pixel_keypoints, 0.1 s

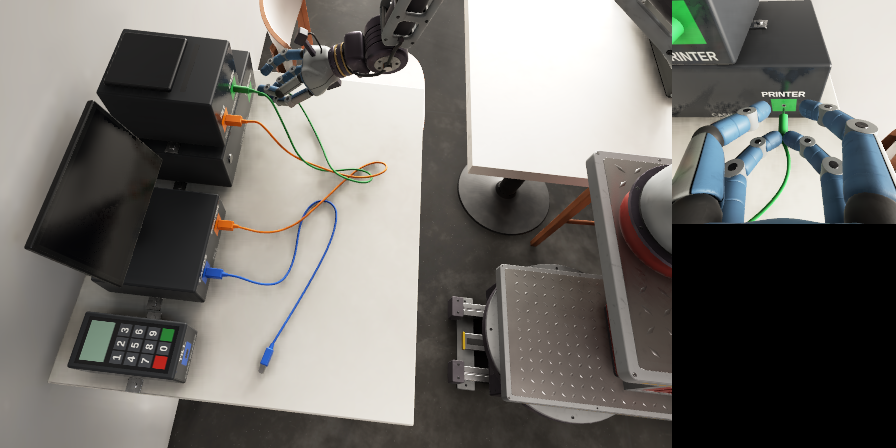R -131 -280 890, -88 14 46, 7 -91 42, 28, tips 18 -21 147, 18 23 146, -18 6 146, -18 -10 147. Camera 759, 4 -41 -91

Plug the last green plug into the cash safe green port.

R483265500431308499434277502t500500500i500500500m500485493r500514494
